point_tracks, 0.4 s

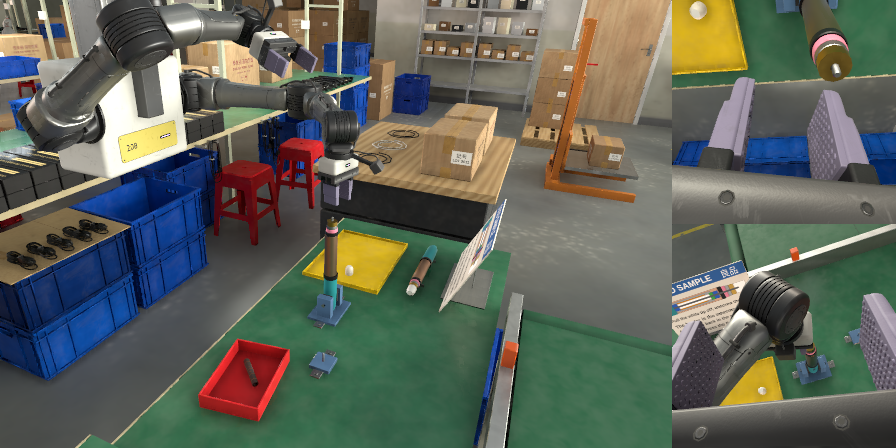R -89 -358 1043, 74 62 -26, -56 35 -75, 94. L 4 -69 1143, -2 90 43, -62 33 -71, 39. Base. Camera 1496, 3 -90 -44
0: (258.5, 36.7, 1.075)
1: (310.6, 62.0, 1.086)
2: (279.1, 66.5, 1.000)
10: (338.2, 148.0, 1.090)
11: (329.3, 198.6, 1.122)
12: (344.0, 191.9, 1.163)
base: (0.000, 0.000, 0.000)

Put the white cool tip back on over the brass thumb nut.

0: (258.5, 36.9, 1.075)
1: (310.7, 62.1, 1.087)
2: (279.1, 66.6, 1.001)
10: (349.2, 149.4, 1.193)
11: (344.0, 196.8, 1.218)
12: (350.3, 188.7, 1.272)
